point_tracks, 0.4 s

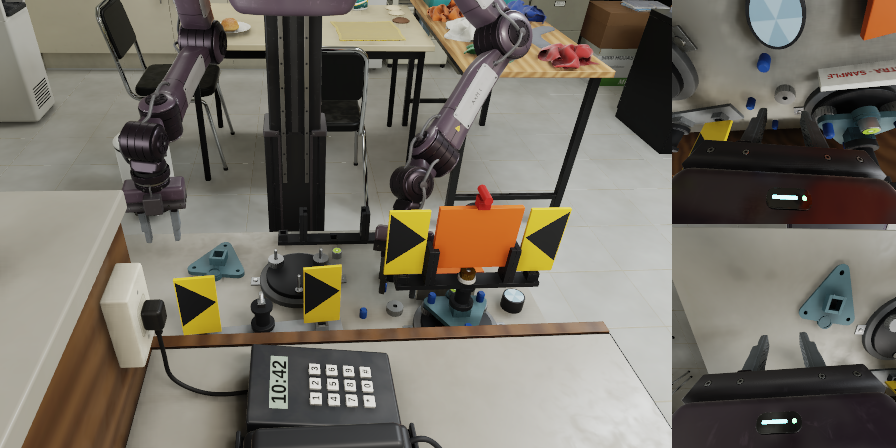R -347 21 1074, -3 81 58, 99 -8 15, 44. L 120 128 1045, -12 99 10, 98 13 -14, 48. Base. Camera 764, 3 -81 -58
0: (151.8, 182.6, 1.004)
1: (145.7, 234.9, 1.069)
2: (178.5, 232.4, 1.079)
10: (404.4, 227.9, 1.033)
11: (413.6, 291.1, 1.040)
12: (379.1, 285.9, 1.049)
base: (0.000, 0.000, 0.000)

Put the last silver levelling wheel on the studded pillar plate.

0: (151.8, 182.6, 1.004)
1: (145.7, 235.0, 1.069)
2: (178.5, 232.4, 1.079)
10: (403.3, 234.5, 1.042)
11: (412.9, 296.9, 1.050)
12: (378.7, 292.1, 1.058)
